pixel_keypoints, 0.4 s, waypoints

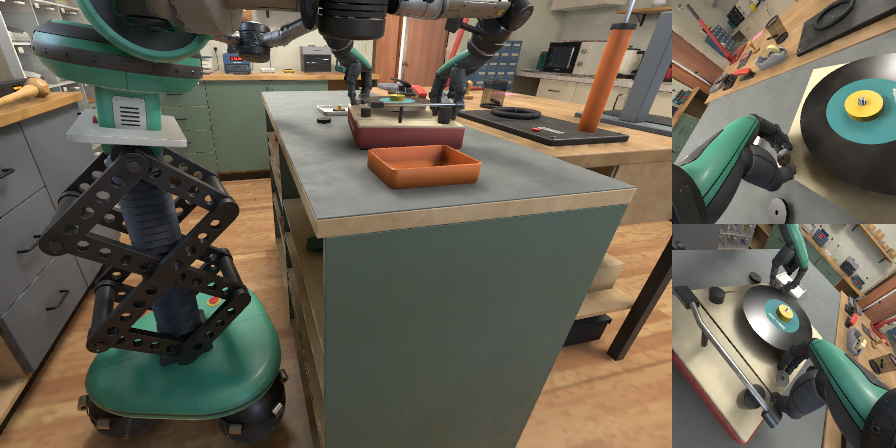R 251 -257 766, -2 89 46, -38 -44 82, 35, tips 15 22 124, 23 71 125, 6 72 125, -10 40 66, -21 39 60. L 60 -346 928, -2 88 47, -65 35 -68, 20, tips 15 -29 124, 24 -62 125, 5 -66 125, -10 -43 56, -22 -42 50. Base. Camera 1057, 1 -88 -47

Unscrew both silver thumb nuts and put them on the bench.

R616245501609336495605329507t500500500i500501500m500500500r500500501l500500501 L523241499511313505529313492t500506500i500493500m501494500r500502502l500501502 B500500500
